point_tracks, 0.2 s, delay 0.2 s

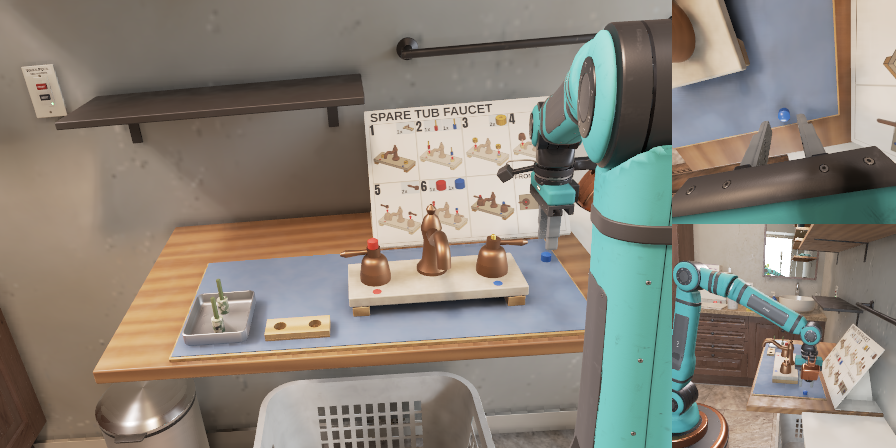R 408 27 1112, 8 90 44, 1 -44 90, 36. Camera 1364, -9 -90 -44
0: (551.6, 179.0, 1.059)
1: (551.4, 243.6, 1.087)
2: (542.0, 230.3, 1.137)

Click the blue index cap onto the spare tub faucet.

0: (550.1, 195.0, 1.073)
1: (550.0, 258.5, 1.100)
2: (540.8, 244.6, 1.151)
